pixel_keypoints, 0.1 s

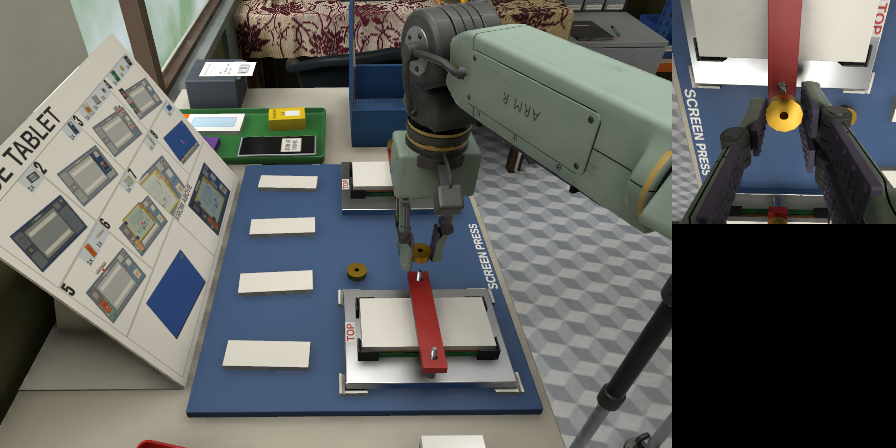R 103 28 602, 0 76 64, -100 3 -3, 25. Camera 1333, -1 -77 -64

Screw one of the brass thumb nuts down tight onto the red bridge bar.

R596426500601547500569550498
